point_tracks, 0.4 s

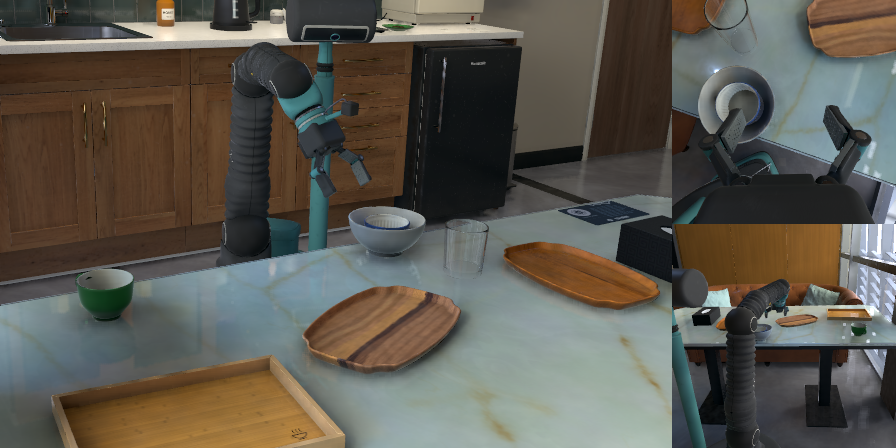R 25 -64 1608, 47 88 -11, -61 23 -76, 96. Camera 591, 5 -95 -32
0: (318.2, 131.8, 1.621)
1: (366.8, 181.9, 1.652)
2: (329.2, 194.6, 1.564)

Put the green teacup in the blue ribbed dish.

0: (276.0, 135.3, 1.580)
1: (325.7, 189.5, 1.589)
2: (274.1, 199.1, 1.517)
